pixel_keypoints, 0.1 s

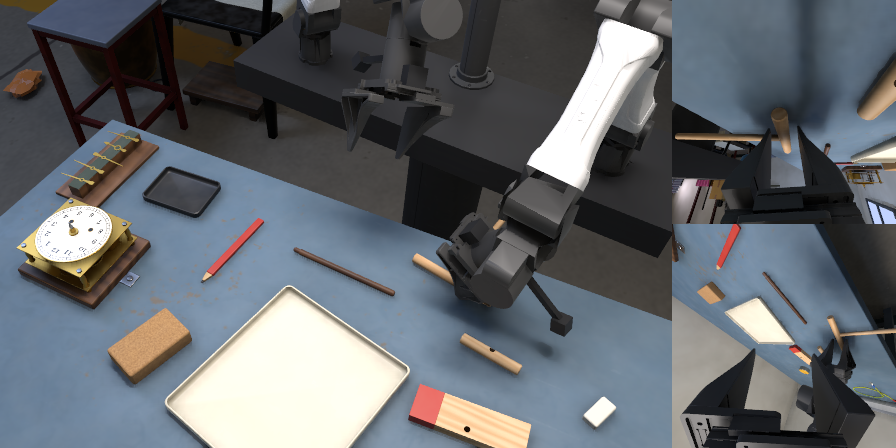R 57 -111 906, -16 98 13, 92 10 37, 75. L 202 96 950, -42 23 88, -62 63 -47, 35. Camera 789, 0 -66 -75

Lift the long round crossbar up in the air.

R552260500 L682576499623604504632588490
